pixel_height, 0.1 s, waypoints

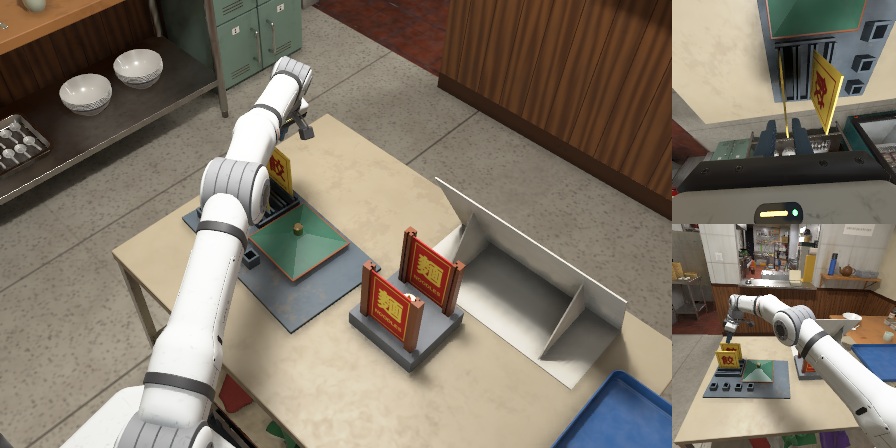R -131 1023 1140, -22 94 26, -76 0 -65, 22. Base. Camera 1207, 1 76 65, 100 -1 0

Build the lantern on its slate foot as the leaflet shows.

R275148150500500500500 B499500500
